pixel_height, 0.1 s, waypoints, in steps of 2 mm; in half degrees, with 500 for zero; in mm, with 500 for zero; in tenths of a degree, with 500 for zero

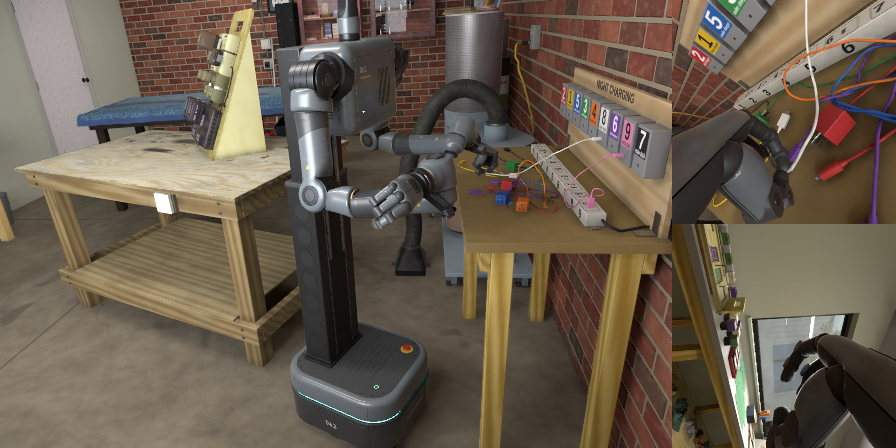R 41 383 882, -85 49 -21, -5 -47 -88, 16, tips 17 24 107, 26 69 109, 6 44 75, -13 40 67. L 476 534 1606, 1 98 19, -86 10 -49, 0, tips 17 -39 107, 24 -48 108, 6 -45 64, -14 -43 56. Base. Camera 1438, -3 39 92, 100 8 0

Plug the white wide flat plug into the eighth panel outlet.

R370224528501499500501t500500500i500500500m500500500r500500500 L485174452500498500500t502492496i500508495m500500500r500500500 B500500500
